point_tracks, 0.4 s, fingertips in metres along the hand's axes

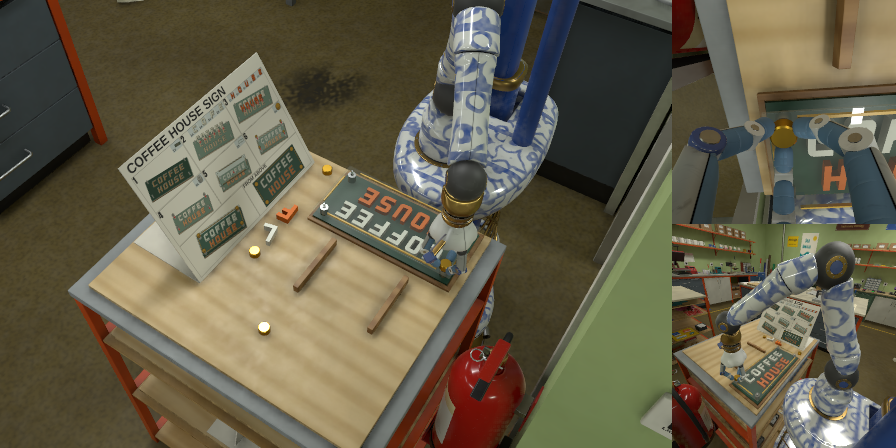R 227 79 1392, -1 62 78, -39 -72 57, 20, tips 0 -18 147, 15 9 146, -16 9 146. Base. Camera 1209, 1 -62 -79
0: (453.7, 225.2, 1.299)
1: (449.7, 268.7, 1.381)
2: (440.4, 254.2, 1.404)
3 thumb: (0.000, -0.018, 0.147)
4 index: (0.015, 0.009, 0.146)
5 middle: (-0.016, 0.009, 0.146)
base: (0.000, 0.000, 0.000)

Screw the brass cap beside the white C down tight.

0: (453.5, 225.0, 1.297)
1: (453.7, 266.9, 1.382)
2: (436.0, 254.8, 1.401)
3 thumb: (0.000, -0.021, 0.146)
4 index: (0.018, 0.011, 0.146)
5 middle: (-0.018, 0.010, 0.145)
